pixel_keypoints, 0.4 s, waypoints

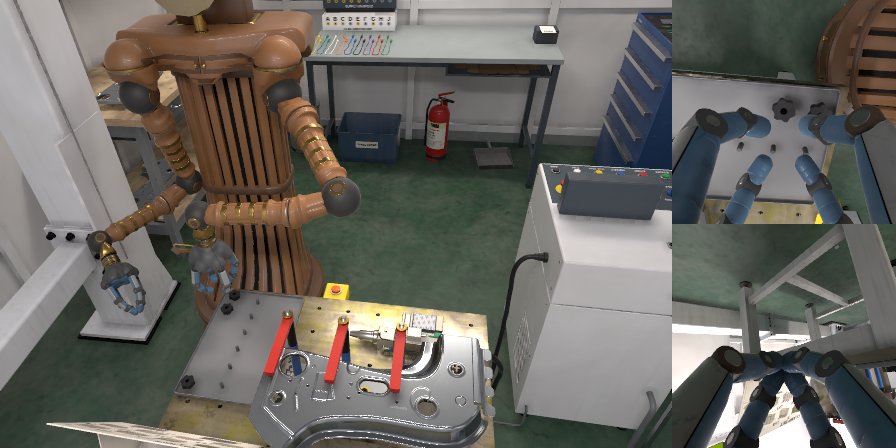R -700 298 1689, 54 83 -17, 70 -55 -45, 6, tips 0 -14 178, 11 -2 179, 1 11 178, -10 -1 179. L -378 195 1557, 6 78 62, -63 -46 63, 47, tips 0 34 178, 32 0 178, 0 -32 178, -32 0 178. Base. Camera 1233, -5 -78 -62

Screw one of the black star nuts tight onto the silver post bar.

R285582500300626499302623501t500502499i496500498m500496498r504501498 L380571529382601529393619526t500501500i502500501m500498501r498500501 B500500500
